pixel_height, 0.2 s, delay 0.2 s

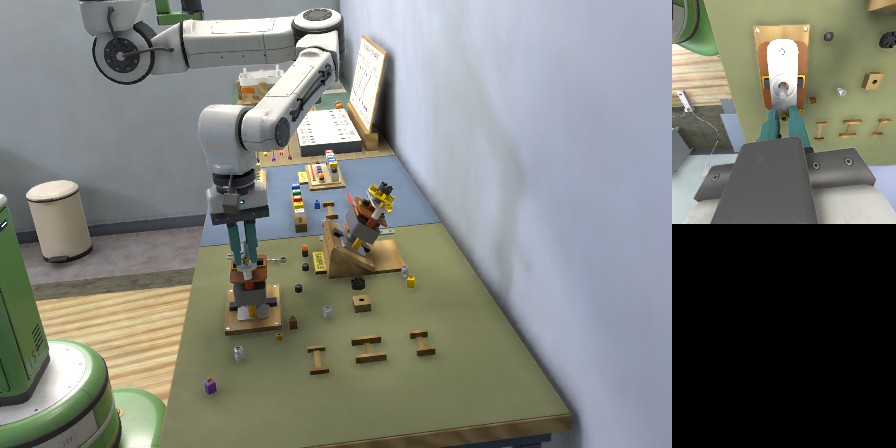R -186 471 963, 0 100 0, 96 0 26, 16. Base. Camera 608, -2 40 92, 100 6 0

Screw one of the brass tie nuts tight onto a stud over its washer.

R244254136500400500500 B500500500
